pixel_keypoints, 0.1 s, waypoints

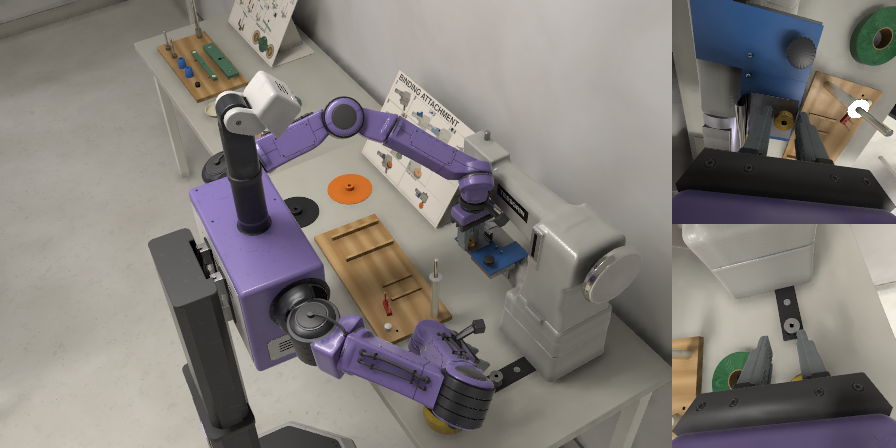R 327 314 1809, 62 31 72, 46 60 -65, 34. L 335 41 1950, 6 71 70, -86 39 -33, 32. Base. Camera 1627, -6 -71 -70

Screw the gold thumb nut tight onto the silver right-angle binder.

R613685500632688500646713500 L635471500629524504636522496 B500500501
